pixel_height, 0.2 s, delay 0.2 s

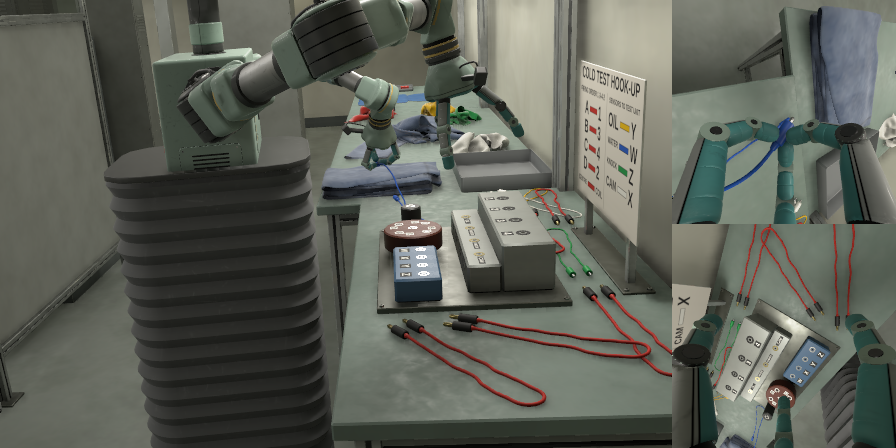R 209 243 1187, 26 97 -2, -96 26 10, 142, tips 0 -82 147, 71 41 147, -71 41 147. L 83 433 1947, -7 85 52, -32 -51 80, 10, tips 0 11 131, 14 -7 132, -12 -5 133. Base. Camera 561, -2 29 96, 100 8 0

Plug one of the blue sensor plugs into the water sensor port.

R469144318500500500500t500500500i500500500m500500500 L381148186485468477490t500498499i485505489m516503489 B500500500
